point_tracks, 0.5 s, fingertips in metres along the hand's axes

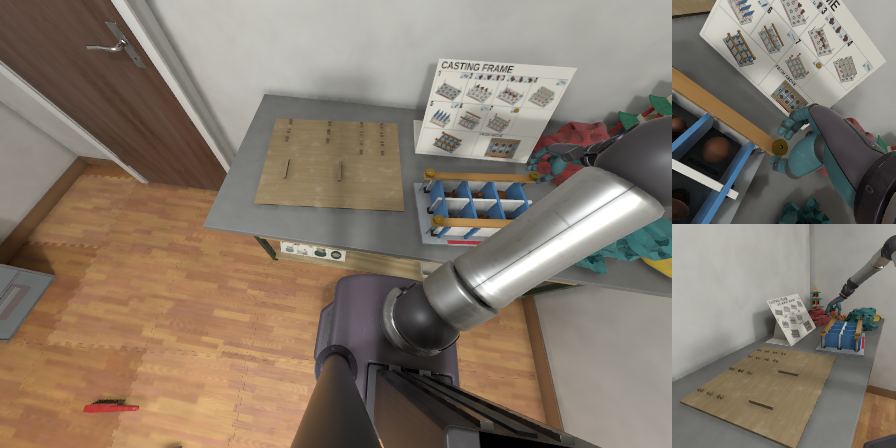R 618 -156 691, 0 47 88, -2 -88 47, 34, tips 15 22 124, 23 71 125, 7 72 125, -10 40 66, -22 39 59. Base. Camera 672, 0 -44 -90
0: (571.6, 141.9, 0.584)
1: (539.3, 179.5, 0.678)
2: (531.6, 165.8, 0.703)
3 thumb: (0.015, 0.022, 0.124)
4 index: (0.023, 0.071, 0.125)
5 middle: (0.007, 0.072, 0.125)
6 ring: (-0.010, 0.040, 0.066)
7 little: (-0.022, 0.039, 0.059)
base: (0.000, 0.000, 0.000)

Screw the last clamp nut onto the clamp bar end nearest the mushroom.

0: (571.9, 143.7, 0.586)
1: (542.3, 175.7, 0.689)
2: (528.4, 170.9, 0.697)
3 thumb: (0.015, 0.030, 0.124)
4 index: (0.024, 0.064, 0.125)
5 middle: (0.007, 0.064, 0.125)
7 little: (-0.021, 0.039, 0.059)
